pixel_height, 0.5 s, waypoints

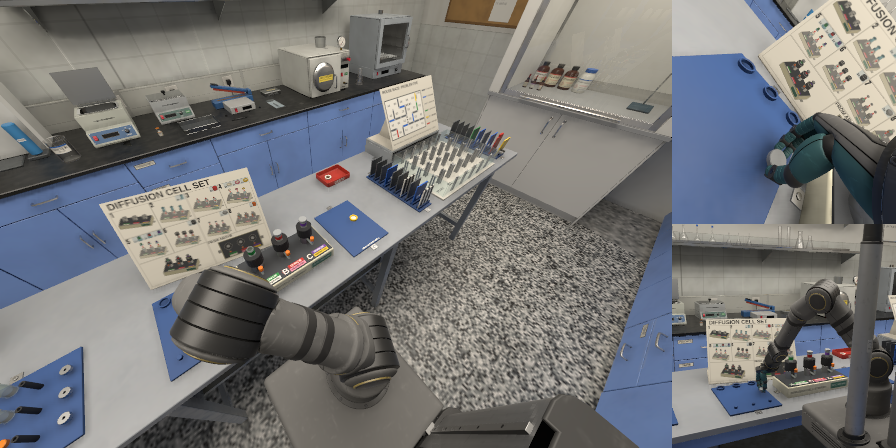R -361 667 309, 0 100 1, -65 0 76, 20, tips 12 20 104, 17 53 105, 3 53 105. Base. Camera 697, 0 73 68, 100 0 0

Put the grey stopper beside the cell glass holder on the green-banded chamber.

R214278124500465501485t501514497i500491497m500496499 B500500500
